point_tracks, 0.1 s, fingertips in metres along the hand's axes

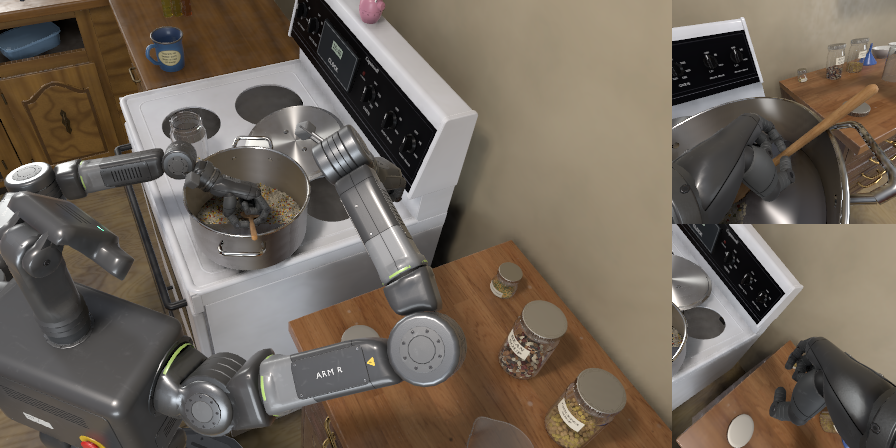R 62 -37 1060, -5 65 76, 70 -51 49, 17, tips 17 24 107, 17 70 108, 6 44 74, -10 40 66, -22 39 60. L -187 7 1313, 25 89 38, -94 32 -12, 1, tips 18 -34 106, 19 -55 108, 6 -45 63, -10 -43 56, -22 -42 50. Camera 1112, 6 -65 -76
0: (375.4, 154.5, 0.969)
1: (361.5, 207.8, 1.050)
2: (375.2, 197.8, 1.069)
3 thumb: (0.017, 0.024, 0.107)
4 index: (0.017, 0.070, 0.108)
5 middle: (0.006, 0.044, 0.074)
6 ring: (-0.010, 0.040, 0.066)
7 little: (-0.022, 0.039, 0.060)
10: (236.7, 177.7, 1.267)
11: (248.9, 227.5, 1.312)
12: (257.6, 224.6, 1.314)
13 thumb: (0.018, -0.034, 0.106)
14 index: (0.019, -0.055, 0.108)
15 middle: (0.006, -0.045, 0.063)
16 ring: (-0.010, -0.043, 0.056)
17 little: (-0.022, -0.042, 0.050)

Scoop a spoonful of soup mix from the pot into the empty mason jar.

0: (375.4, 154.4, 0.969)
1: (361.6, 207.7, 1.051)
2: (375.2, 197.8, 1.069)
7 little: (-0.021, 0.039, 0.060)
10: (236.2, 175.6, 1.282)
11: (248.1, 223.5, 1.335)
12: (256.4, 220.8, 1.337)
13 thumb: (0.019, -0.042, 0.103)
14 index: (0.021, -0.047, 0.102)
16 ring: (-0.011, -0.042, 0.056)
